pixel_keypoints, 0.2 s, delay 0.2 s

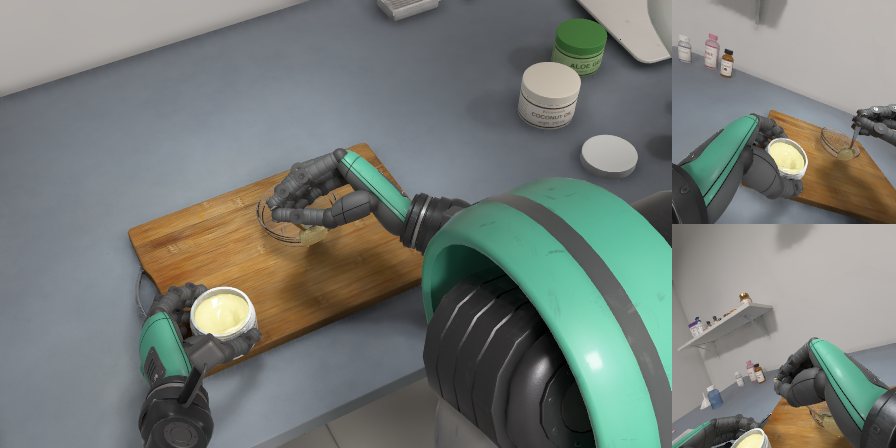R -58 -20 907, -95 30 10, -28 -94 18, 0, tips 15 38 124, 20 51 125, 3 50 125, -12 47 121, -28 49 109. L -125 100 931, 49 -22 84, 79 51 -33, 65, tips 15 -5 124, 21 -85 125, 4 -86 126, -12 -83 122, -27 -82 109. Camera 1570, -3 -67 -75

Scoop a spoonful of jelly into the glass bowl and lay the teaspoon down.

R550413485445483484439450485t502518493i500487494m501496498r500499499l500500500 L311691500409661503362609497t500491500i500504500m500501500r500502500l500500500
